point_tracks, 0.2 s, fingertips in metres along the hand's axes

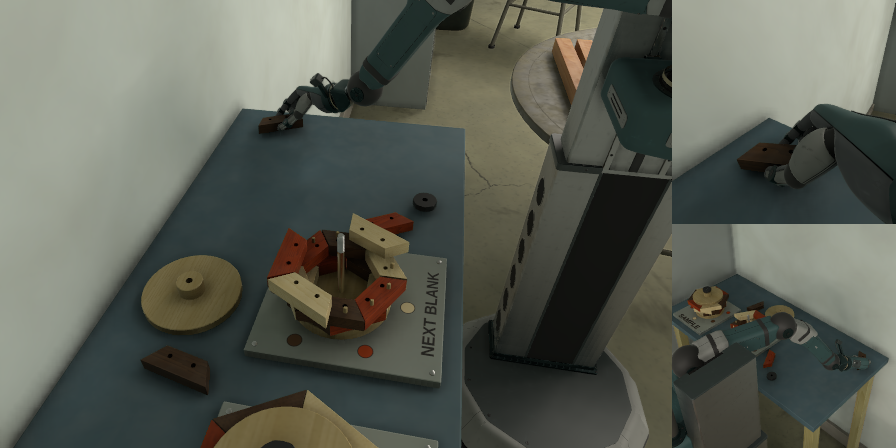R -130 -246 1199, -75 59 29, -23 -65 72, 19, tips 14 22 125, 15 70 126, 7 43 71. Base. Camera 631, -1 -75 -66
0: (317.7, 85.3, 1.165)
1: (281.2, 123.4, 1.185)
2: (278.7, 115.0, 1.213)
3 thumb: (0.014, 0.022, 0.125)
4 index: (0.015, 0.070, 0.126)
5 middle: (0.007, 0.043, 0.071)
base: (0.000, 0.000, 0.000)

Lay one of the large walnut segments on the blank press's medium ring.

0: (317.9, 86.3, 1.165)
1: (281.5, 124.4, 1.186)
2: (278.9, 116.0, 1.214)
3 thumb: (0.014, 0.021, 0.125)
4 index: (0.015, 0.071, 0.126)
